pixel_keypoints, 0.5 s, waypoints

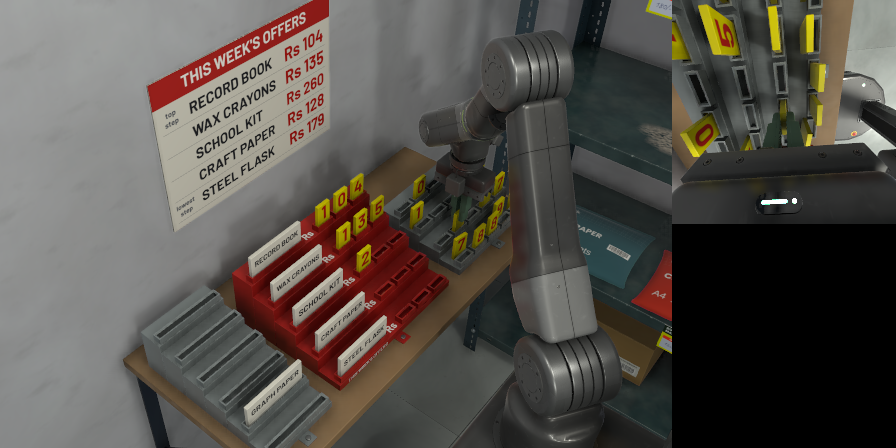R 253 -22 1599, 0 75 67, 76 43 -48, 7. Base. Camera 1129, 0 -75 -67

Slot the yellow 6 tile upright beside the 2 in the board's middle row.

R624395481614463481622470482 B500500500
